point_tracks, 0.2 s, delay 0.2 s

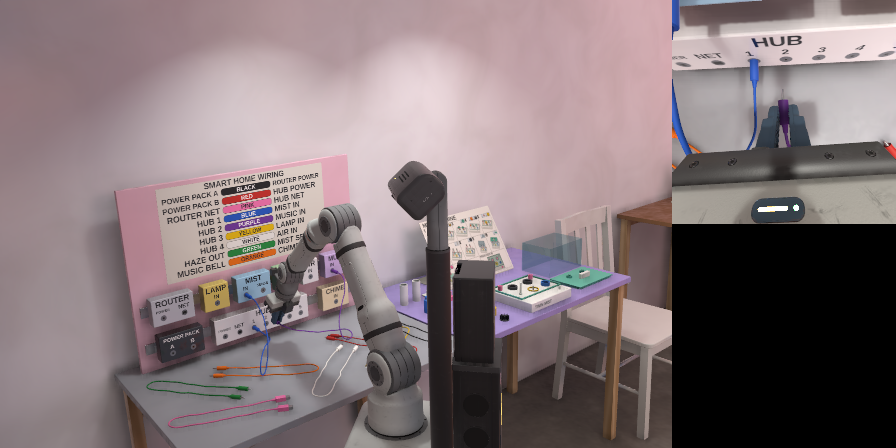R -201 322 2145, -26 76 60, 79 -19 59, 11. Base. Camera 1691, -6 -97 -25
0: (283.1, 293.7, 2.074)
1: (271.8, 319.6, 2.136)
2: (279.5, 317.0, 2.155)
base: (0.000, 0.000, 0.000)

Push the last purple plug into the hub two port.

0: (278.6, 300.6, 2.102)
1: (269.6, 325.2, 2.170)
2: (274.7, 323.6, 2.181)
